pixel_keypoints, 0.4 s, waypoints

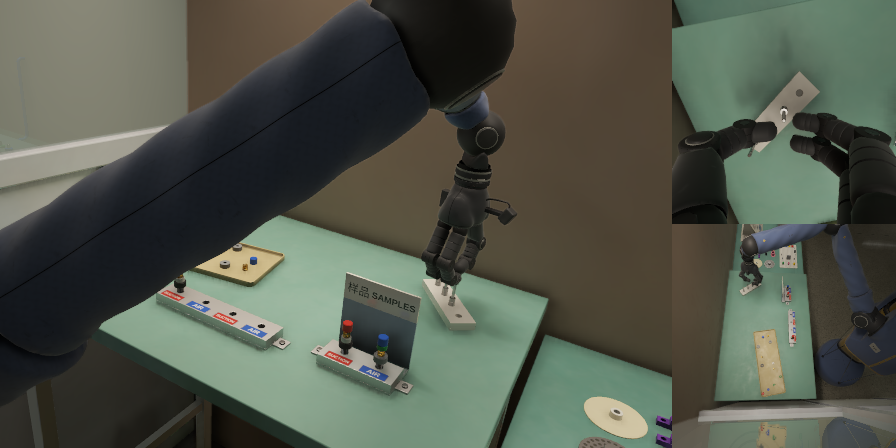R 213 95 969, -9 92 38, -68 22 -70, 16, tips 0 -20 159, 15 19 160, -15 19 160. Base. Camera 501, 9 -92 -37

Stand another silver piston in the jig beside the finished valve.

R621526522614609519605617523t500500500i500500500m500500500 B500500500
